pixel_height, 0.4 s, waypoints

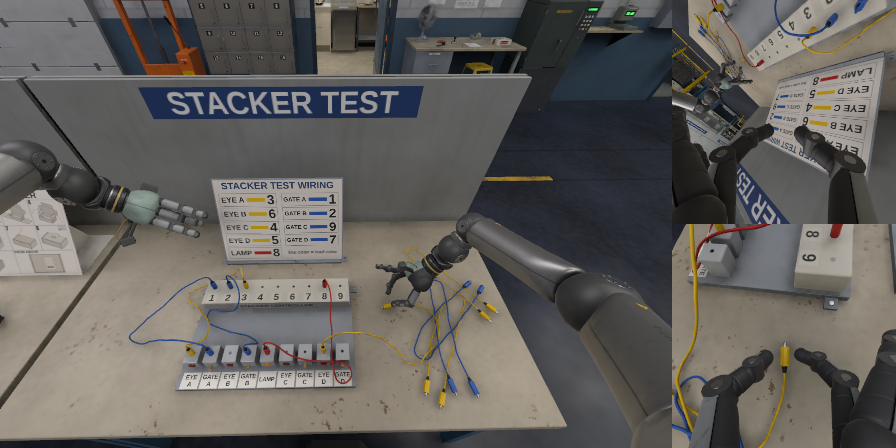R 175 726 406, -60 78 -17, -24 2 97, 24, tips 0 -22 145, 23 103 129, 0 20 147, -23 102 130. L -364 475 477, 72 65 22, -62 49 61, 23, tips 0 21 145, 23 -102 129, 0 -19 147, -23 -99 133. Base. Head 0 45. Camera 789, 0 71 70, 100 0 0

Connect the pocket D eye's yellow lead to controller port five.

R391304012498507499499t500500500i500500500m500500500r500501499 L194221314500500500501t500500500i500500500m500500500r500497497 B500500500
